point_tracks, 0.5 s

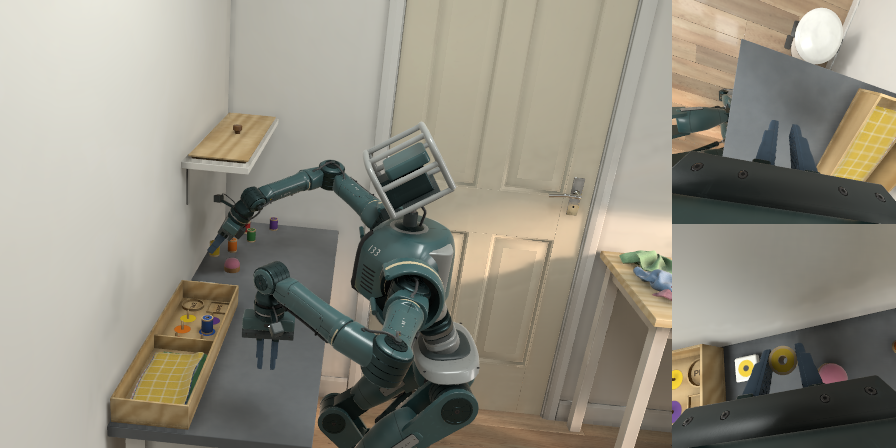R -385 71 2099, -64 70 31, 5 -36 93, 31. L -154 307 1483, -9 93 36, -100 -7 -6, 17. Base. Camera 1752, 9 -93 -36
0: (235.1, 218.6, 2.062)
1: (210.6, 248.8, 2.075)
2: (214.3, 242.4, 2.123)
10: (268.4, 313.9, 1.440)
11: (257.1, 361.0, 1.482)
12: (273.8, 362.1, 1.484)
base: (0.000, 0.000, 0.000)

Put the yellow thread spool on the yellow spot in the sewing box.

0: (228.1, 227.6, 1.980)
1: (203.8, 256.9, 2.008)
2: (205.4, 254.2, 2.026)
10: (268.4, 314.0, 1.440)
11: (257.1, 361.1, 1.482)
12: (273.8, 362.1, 1.484)
